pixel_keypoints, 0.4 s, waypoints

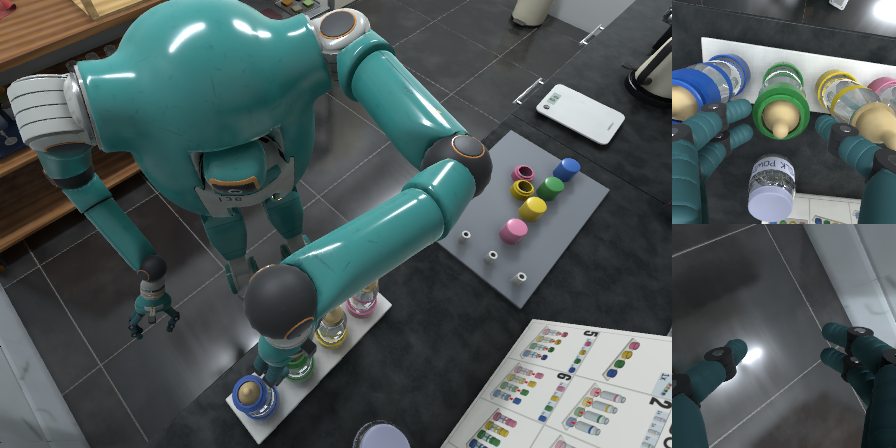R -536 314 1042, -22 84 49, -89 3 -45, 61, tips 0 -39 145, 12 39 146, -12 39 146. L -66 194 549, -5 51 86, 65 -64 41, 52, tips 0 35 145, 12 -34 146, -12 -34 146. Base. Camera 1536, 3 -51 -86

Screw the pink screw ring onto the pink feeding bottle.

R318612501332653499306658503t500500500i500500500m500500500 L482605454494612469468678456t500502500i500498500m500499500 B500500500
